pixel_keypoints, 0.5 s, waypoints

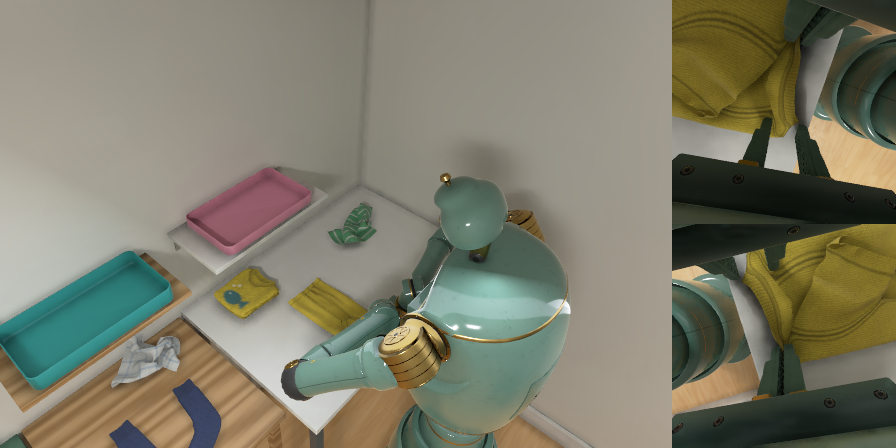R 170 335 1585, -24 70 67, -73 -59 35, 3. L 109 391 1525, -8 69 72, 75 52 -42, 30. Base. Camera 2106, 1 -74 -67

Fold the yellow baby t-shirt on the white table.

R567626501558666500550656502 L540662502540701503529688501 B500500500
